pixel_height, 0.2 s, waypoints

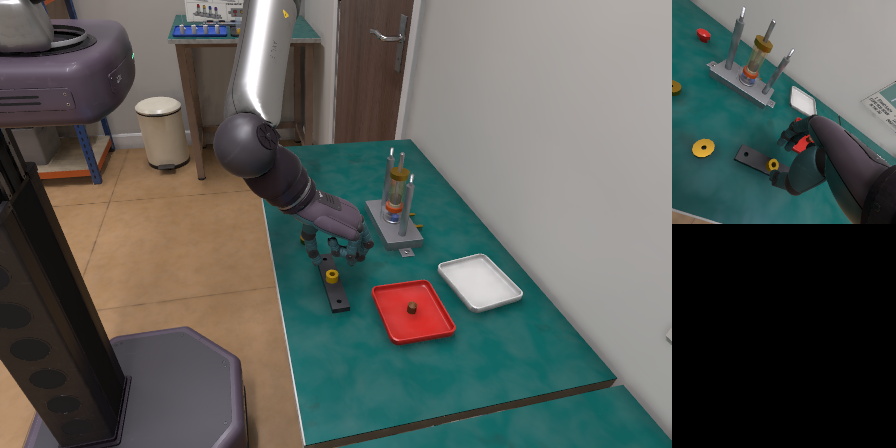R 17 430 501, 2 100 3, 99 -3 17, 37, tips 15 21 125, 24 73 126, 6 73 125, -10 40 66, -22 39 60. Base. Camera 485, 3 59 81, 100 -5 0

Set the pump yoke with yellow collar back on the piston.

R332262044497493503501t500499500i500500500m500500500r500500500l500500500 B500500500
